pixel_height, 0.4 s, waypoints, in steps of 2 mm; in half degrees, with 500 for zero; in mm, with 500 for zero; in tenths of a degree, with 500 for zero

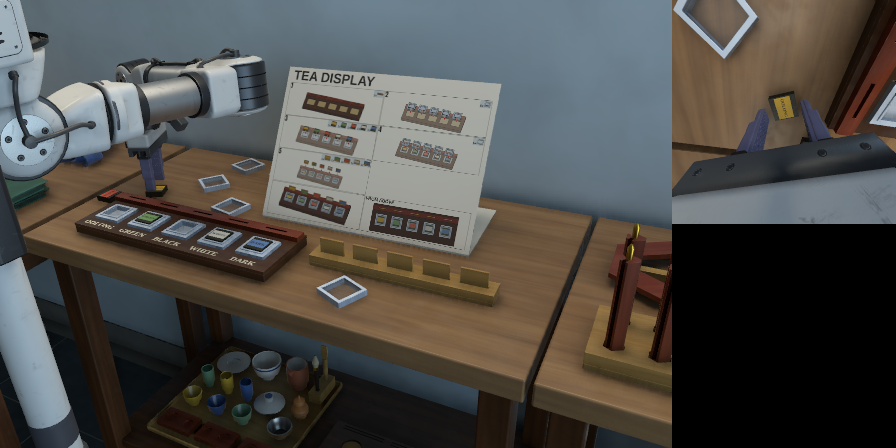R -415 543 1291, 0 100 0, -9 0 -100, 46. Base. Camera 1377, -2 46 89, 100 4 0

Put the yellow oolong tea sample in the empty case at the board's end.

R155183412500500500500 B500500500
